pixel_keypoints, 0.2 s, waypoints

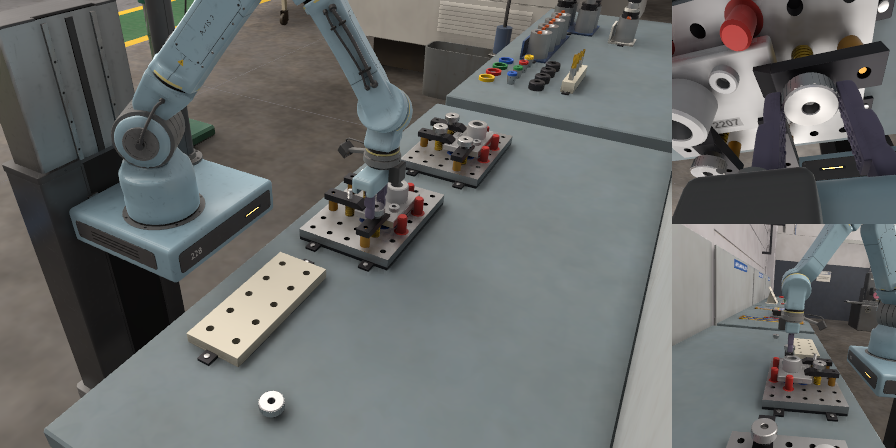R 85 -42 1095, -1 83 55, -51 47 -72, 35. Base. Camera 667, 0 -83 -56

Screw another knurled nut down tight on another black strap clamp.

R550387494551468481543472509 B500500500
